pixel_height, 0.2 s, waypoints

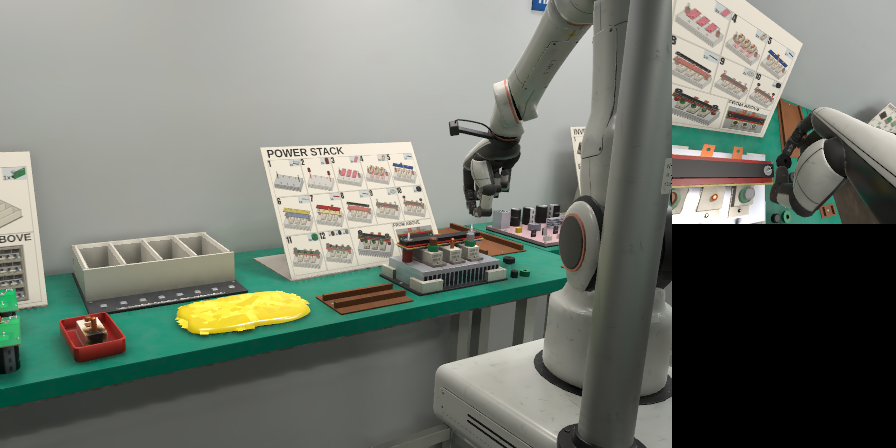R 318 273 1297, 1 100 2, -4 -2 100, 9, tips 24 45 154, 25 87 156, 9 64 89, -15 61 80, -31 59 72. Base. Camera 398, 0 22 97, 100 -2 0

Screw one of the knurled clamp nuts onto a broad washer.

R458217125499504501491t501505498i500494498m500500500r500500500l501500500 B500500500
